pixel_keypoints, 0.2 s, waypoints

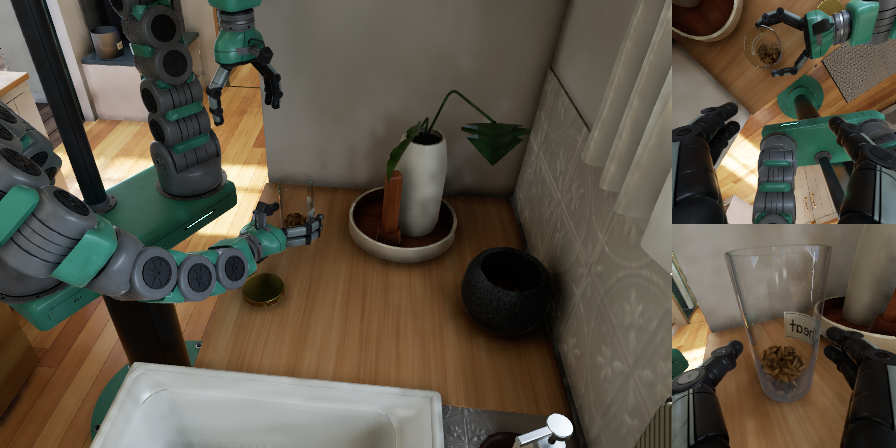R -85 -17 1045, 50 -40 77, 86 32 -39, 91, tips 0 -55 146, 12 54 147, -12 53 147. L -167 -216 935, -1 79 62, -74 41 -53, 100, tips 0 59 145, 12 -58 147, -12 -58 147. Camera 1600, 1 -79 -62

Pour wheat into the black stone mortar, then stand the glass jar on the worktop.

R420526490432475493480503488t500494500i500506500m500507500 L403229500381341498437312501t500500500i500500500m500500500
